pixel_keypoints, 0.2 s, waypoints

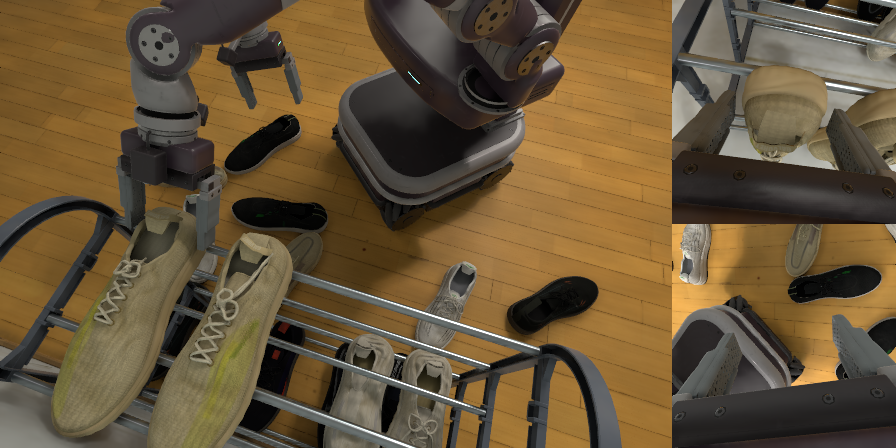R -128 -261 808, 22 67 71, -96 2 28, 94. L -217 3 511, -18 87 46, 95 28 -15, 94. Camera 1063, 0 -44 -90

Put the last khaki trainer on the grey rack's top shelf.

R417225500463307500413316500 L332311453375474458295439459
